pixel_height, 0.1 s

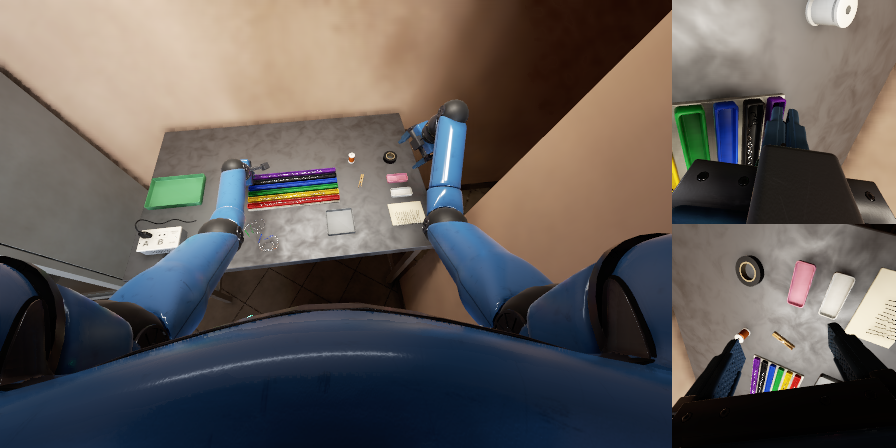R 268 647 613, -22 93 28, 48 35 -81, 94. L -362 802 637, -11 82 56, -8 -57 82, 5. Camera 847, 0 89 45, 100 0 0

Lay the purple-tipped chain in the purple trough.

R409152201 L250174046500500500515
